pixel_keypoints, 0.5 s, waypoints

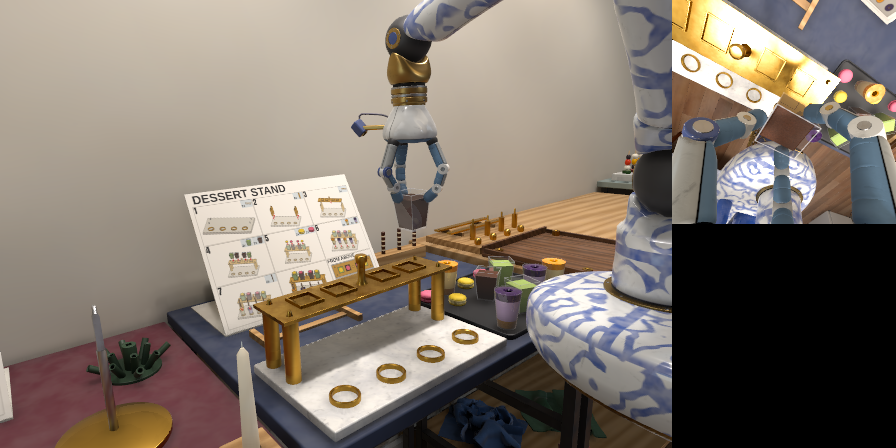R 128 -53 792, 5 97 22, 79 -17 59, 46, tips 0 -28 145, 30 14 146, -29 13 146. Base. Camera 399, -4 -97 -22

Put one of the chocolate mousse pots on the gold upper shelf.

R509350425499467431523461423t500501500i491498497m509498497 B500500500
